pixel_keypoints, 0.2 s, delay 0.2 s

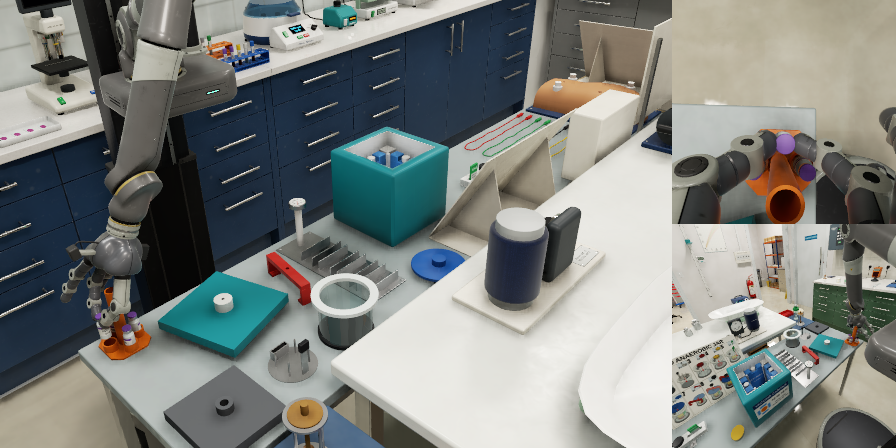R -469 180 1237, -30 93 22, -70 -38 61, 12, tips 0 -18 175, 30 95 176, 0 17 177, -30 94 176. Camera 868, -4 -86 -52

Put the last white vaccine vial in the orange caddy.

R281554502271639505265632499t500512495i500500500m500481492r500500500
